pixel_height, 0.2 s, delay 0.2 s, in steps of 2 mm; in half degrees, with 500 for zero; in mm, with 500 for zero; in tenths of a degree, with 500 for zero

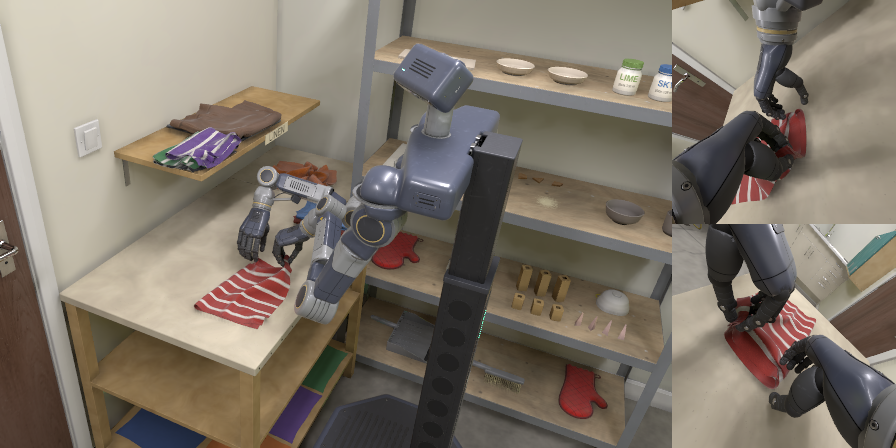R -172 995 1491, -1 100 -3, -29 -3 -96, 46, tips 15 17 124, 21 77 125, 4 77 125, -13 78 122, -28 80 109. L -78 972 1433, -5 100 1, 98 5 -19, 1, tips 15 -38 123, 21 -55 125, 4 -54 125, -13 -50 122, -28 -51 109. Base. Camera 1837, 4 50 86, 100 -7 0

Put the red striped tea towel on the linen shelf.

R258253419500500500501t500499501i500500500m500499500r500500500l500500500 L286258432500500500499t501492497i500505498m500502499r500500499l500500500 B500500500
